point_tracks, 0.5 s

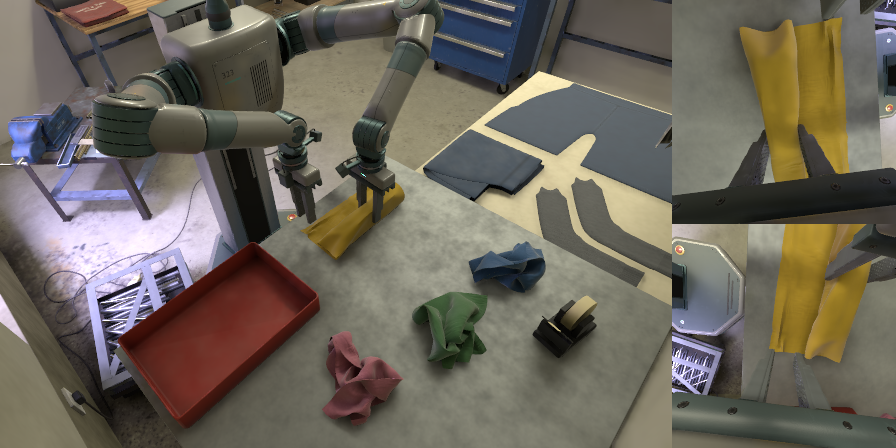R -78 -25 1132, 12 72 68, 68 45 -59, 31. L 92 -31 1181, 4 68 73, -68 -51 52, 42. Base. Camera 887, -5 -68 -73
0: (297.3, 177.4, 1.050)
1: (299.3, 209.3, 1.147)
2: (311.6, 217.7, 1.117)
10: (369.1, 178.9, 1.093)
11: (360.3, 206.2, 1.197)
12: (376.7, 217.6, 1.164)
base: (0.000, 0.000, 0.000)

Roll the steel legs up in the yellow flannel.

0: (297.3, 177.5, 1.050)
1: (299.3, 209.3, 1.147)
2: (311.6, 217.7, 1.117)
10: (369.1, 179.8, 1.095)
11: (361.6, 207.9, 1.196)
12: (375.4, 217.5, 1.169)
